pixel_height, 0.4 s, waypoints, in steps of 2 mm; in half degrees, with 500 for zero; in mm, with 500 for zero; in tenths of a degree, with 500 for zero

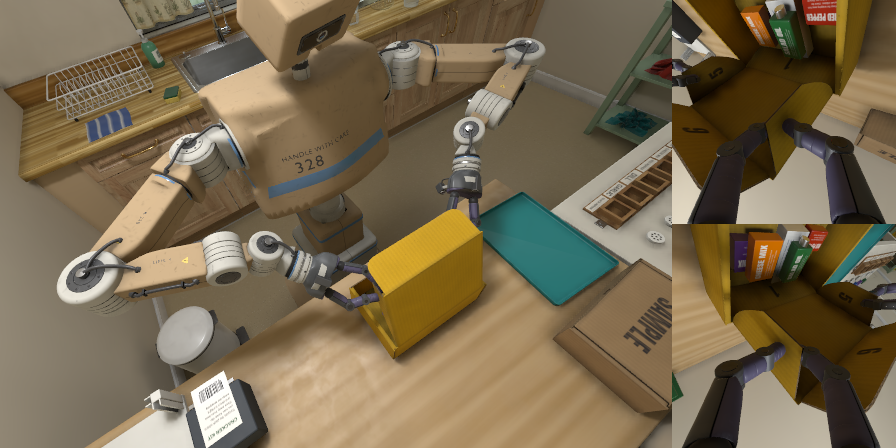R 12 578 250, 86 47 -17, 46 -59 67, 1, tips 0 -7 145, 0 11 148. L 212 576 371, -18 48 -86, 83 54 13, 0, tips 0 6 145, 0 -10 147. Base. Camera 1609, -9 80 60, 99 12 0

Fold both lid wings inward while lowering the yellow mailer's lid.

R370289507493495490499t500508497i500473485 L453236508488504497500t500492497i500523487 B500500500
